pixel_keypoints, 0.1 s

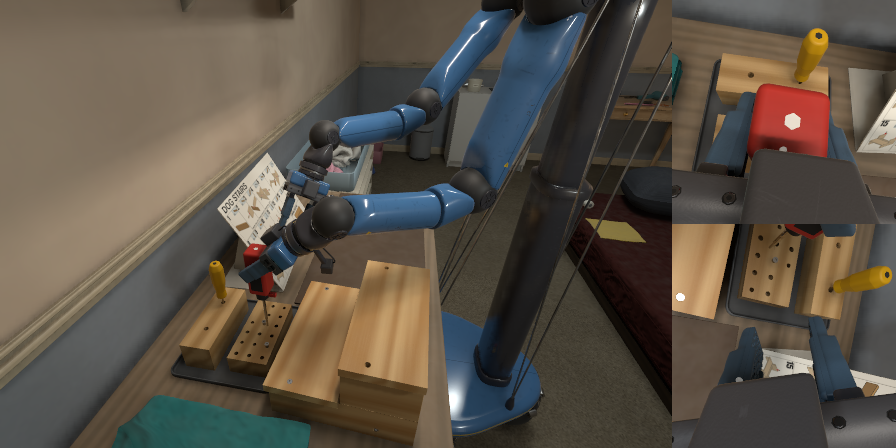R -103 4 811, -35 94 5, -87 -30 -38, 40. L -172 89 708, -75 45 49, 24 -51 83, 46. Base. Camera 681, 0 -85 -52

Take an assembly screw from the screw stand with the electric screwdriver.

R473430500 L455525503422549497410573509 B500500500
